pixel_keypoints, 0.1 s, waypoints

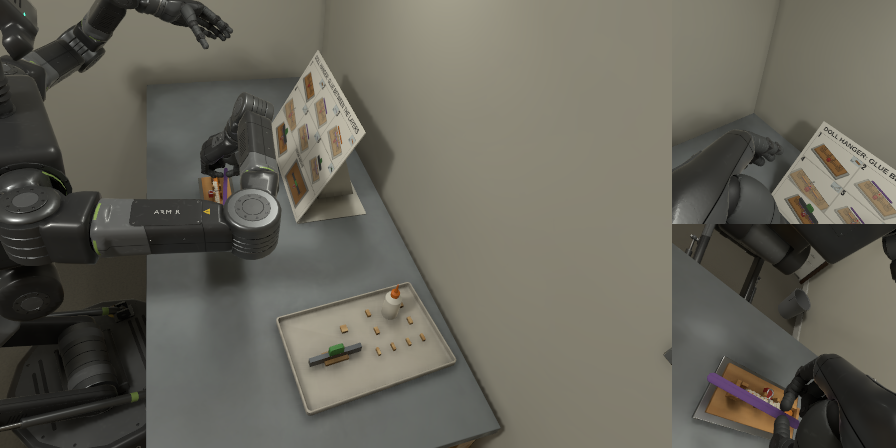R -278 -118 1096, 2 52 85, -100 4 0, 0, tips 17 34 107, 20 53 106, 7 45 63, -10 43 56, -22 42 50. L -302 -472 1112, 68 68 28, -30 61 -74, 96, tips 15 12 123, 21 -106 124, 4 -106 125, -13 -107 122, -28 -104 102. Base. Camera 818, 9 -70 -71

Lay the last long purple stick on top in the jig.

R374373525387425520382425519t501507496i501495498m500500500r500500500l501500500 L344163500369231500391211500 B500501501
